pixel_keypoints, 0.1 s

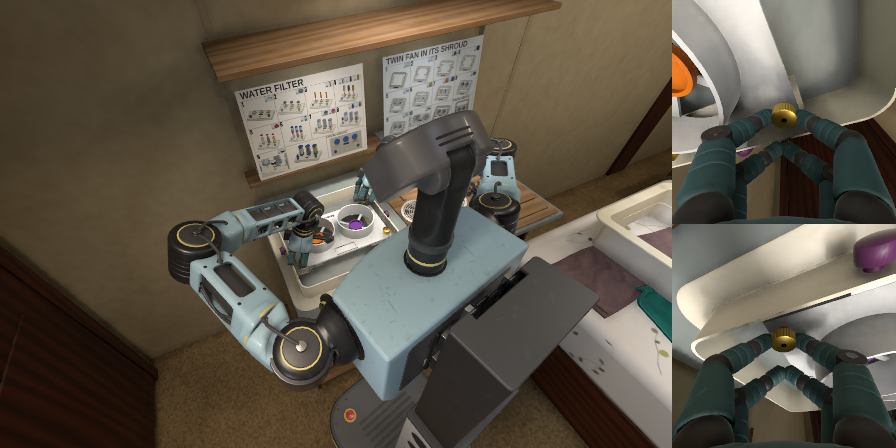R 87 -88 1132, -35 67 65, 4 71 -70, 17, tips 18 -17 131, 19 17 131, -19 7 127, -19 -5 127. L -120 109 961, -21 69 70, 2 71 -70, 17, tips 18 17 130, 19 -17 131, -19 -7 127, -19 5 127. Base. Camera 828, -6 -69 -72

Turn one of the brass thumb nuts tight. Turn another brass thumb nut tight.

R535424495524458497523465507t500513495i500479490m500491496r500509496 L465516494459553511462545499t500486494i500523490m500509496r500492495 B500500500
